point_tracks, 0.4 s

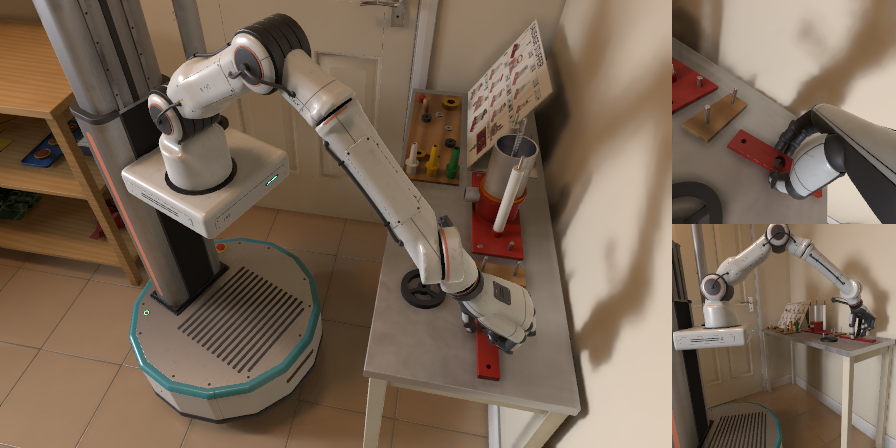R 307 209 956, 3 62 78, 99 12 -13, 38, tips 22 36 177, 33 95 179, 9 96 178, -14 57 93, -30 55 85. Base. Camera 1594, -1 -70 -71
0: (502.3, 297.1, 0.862)
1: (472.7, 324.8, 0.959)
2: (502.3, 329.0, 0.952)
3: (0.022, 0.036, 0.177)
4: (0.033, 0.095, 0.179)
5: (0.009, 0.096, 0.178)
6: (-0.014, 0.057, 0.093)
7: (-0.030, 0.055, 0.085)
base: (0.000, 0.000, 0.000)

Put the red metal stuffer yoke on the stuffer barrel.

0: (502.4, 297.1, 0.862)
1: (477.3, 325.4, 0.958)
2: (497.8, 328.3, 0.953)
3: (0.023, 0.056, 0.172)
4: (0.033, 0.085, 0.176)
5: (0.009, 0.087, 0.175)
6: (-0.014, 0.057, 0.090)
7: (-0.029, 0.056, 0.081)
